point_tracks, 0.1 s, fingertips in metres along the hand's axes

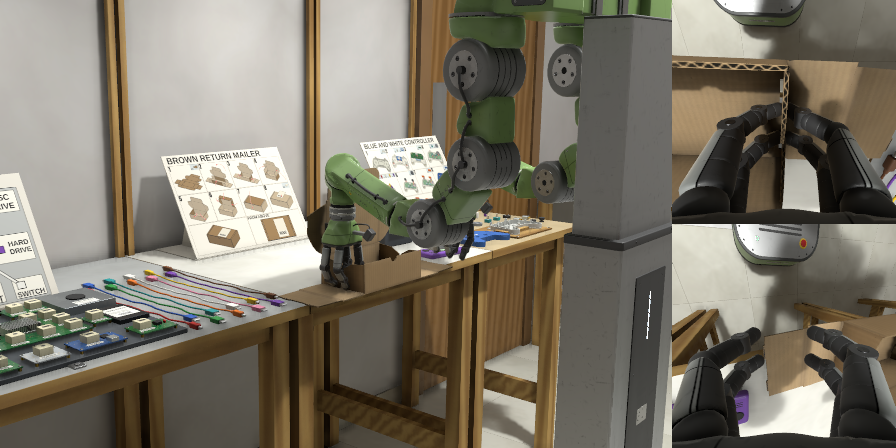R 290 69 2128, -24 97 -9, -61 -22 -76, 51, tips 18 -33 147, 18 34 147, -18 33 147, -18 -33 146. L 14 135 1924, 0 98 19, -66 14 -73, 0, tips 18 6 146, 18 -8 146, -18 -7 145, -18 6 145. Base. Camera 500, 0 -98 -18
0: (459.4, 204.7, 2.139)
1: (456.0, 253.0, 2.155)
2: (441.7, 247.5, 2.101)
3 thumb: (0.018, -0.033, 0.147)
4 index: (0.018, 0.034, 0.147)
5 middle: (-0.018, 0.033, 0.147)
6 ring: (-0.018, -0.033, 0.146)
10: (341.4, 230.3, 1.902)
11: (338.3, 282.4, 1.917)
12: (344.0, 280.7, 1.932)
13 thumb: (0.018, 0.006, 0.146)
14 index: (0.018, -0.008, 0.146)
15 middle: (-0.018, -0.007, 0.145)
16 ring: (-0.018, 0.006, 0.145)
base: (0.000, 0.000, 0.000)

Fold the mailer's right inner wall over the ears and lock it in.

0: (458.8, 215.9, 2.145)
1: (455.5, 263.9, 2.162)
2: (441.3, 259.0, 2.109)
6 ring: (-0.018, -0.032, 0.147)
10: (341.7, 234.4, 1.903)
11: (338.8, 286.4, 1.917)
12: (344.5, 284.7, 1.932)
13 thumb: (0.018, -0.002, 0.143)
14 index: (0.018, 0.008, 0.139)
15 middle: (-0.018, 0.010, 0.136)
16 ring: (-0.018, -0.010, 0.136)
